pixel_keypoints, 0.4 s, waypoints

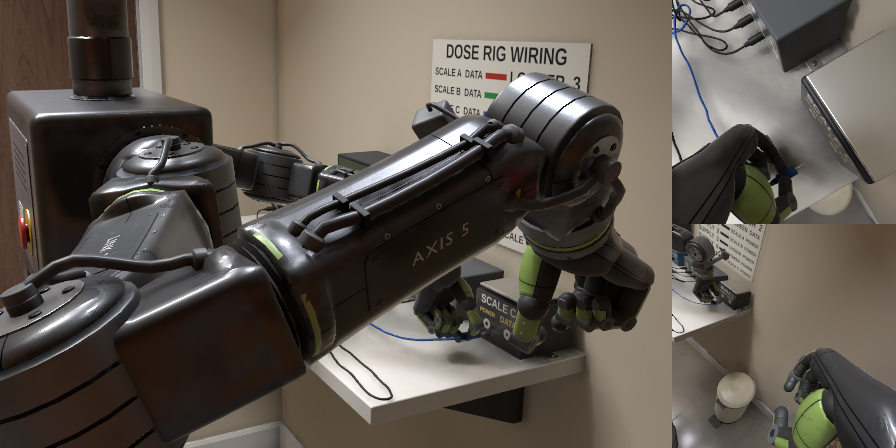R 170 94 604, -12 89 45, 74 -22 64, 10, tips 18 29 106, 17 65 108, 6 43 74, -10 40 66, -21 39 60. L 210 183 1164, 44 87 -21, 35 -38 -86, 0, tips 18 -36 106, 19 -56 108, 7 -45 63, -10 -43 56, -22 -42 51. Base. Camera 504, 1 -97 -25

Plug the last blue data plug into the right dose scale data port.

R748474500697684498721663502t500500500i500500499m500500500r500500500l500500500 L614575514653674514646678514t503478484i506523481m500500500r500500500l500500500 B500500500
